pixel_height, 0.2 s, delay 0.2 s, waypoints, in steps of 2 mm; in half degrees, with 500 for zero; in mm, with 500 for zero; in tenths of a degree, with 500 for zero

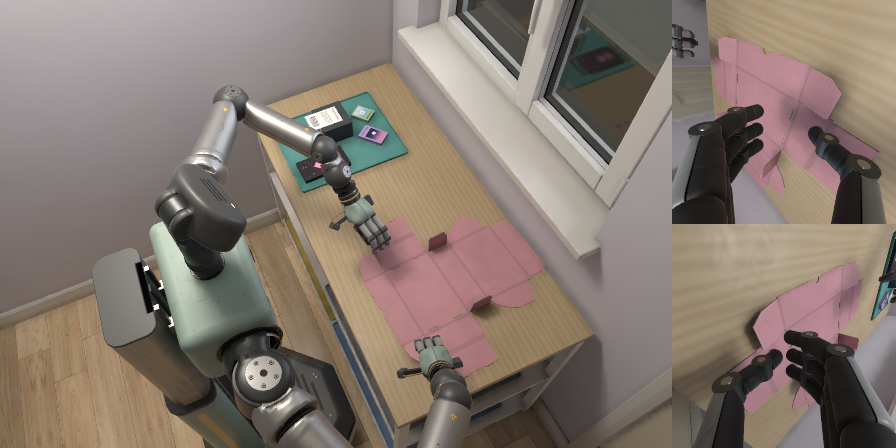R 140 1349 497, -7 77 63, -19 -63 75, 3, tips 0 -11 144, 23 9 146, 0 10 146, -23 8 146. L 14 1332 820, 40 78 -49, -48 63 61, 52, tips 0 38 145, 23 -32 147, 0 -32 147, -23 -32 147. Base. Camera 2202, -6 83 55, 100 7 0

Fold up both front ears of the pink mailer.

R431358416509500509499t500499501i500500501m500499501r500501500 L363240425489496494485t500492500i500508500m500509500r500508500 B500500500
